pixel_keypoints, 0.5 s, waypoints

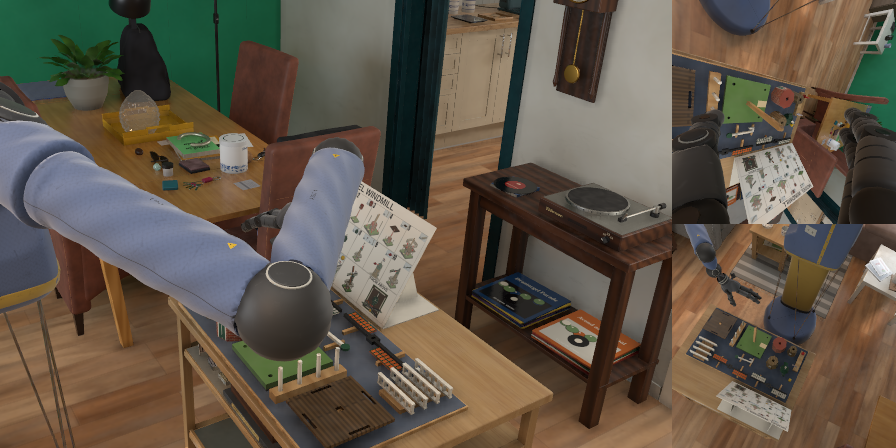R -123 70 1569, -43 46 78, -55 -82 18, 152, tips 0 -92 177, 15 90 178, -15 90 178. Base. Camera 1126, 4 -90 -44

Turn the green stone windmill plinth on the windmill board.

R437458600457547583390497575t500500500i500500500m500500500 B500500500
